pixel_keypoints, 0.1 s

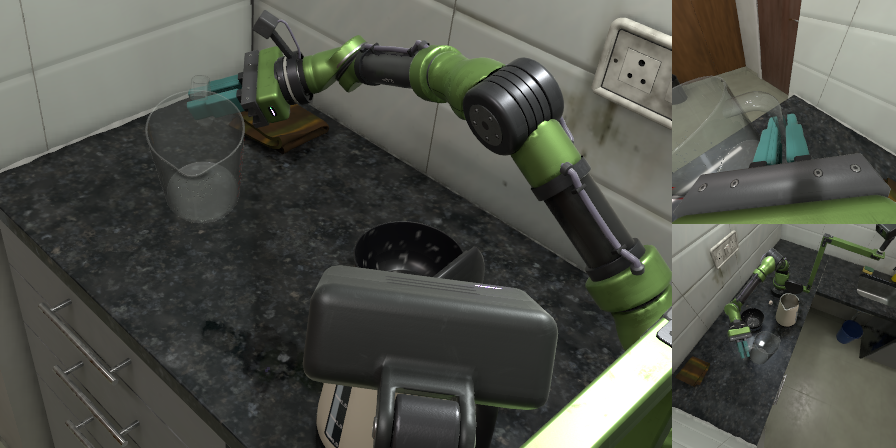R -184 -163 1117, -95 19 25, -1 -82 58, 12. Camera 830, 7 -77 -64

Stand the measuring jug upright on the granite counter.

R430306540351342544354329539
